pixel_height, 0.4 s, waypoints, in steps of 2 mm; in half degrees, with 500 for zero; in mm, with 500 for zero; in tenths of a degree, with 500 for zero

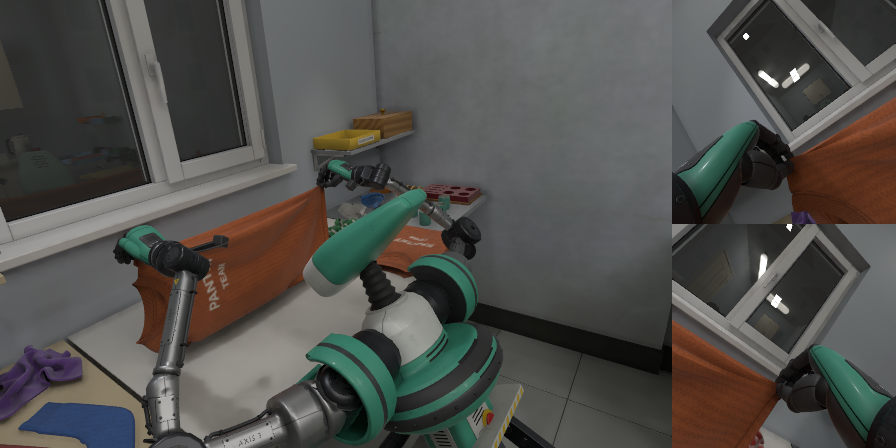R -77 343 1312, -61 62 49, -49 -78 38, 0, tips 16 47 122, 20 57 126, 4 53 124, -12 49 122, -28 50 109. L -464 340 821, -62 62 47, 49 78 -38, 0, tips 18 -44 123, 23 -57 126, 4 -55 125, -12 -49 122, -28 -51 109. Base. Camera 1442, -3 35 94, 100 9 0

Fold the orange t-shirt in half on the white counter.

R325187545498499498500t503521489i499481492m501494497r500500500l500500500 L144261546498500498501t501476488i496518492m501508496r500500500l500500500 B500500500
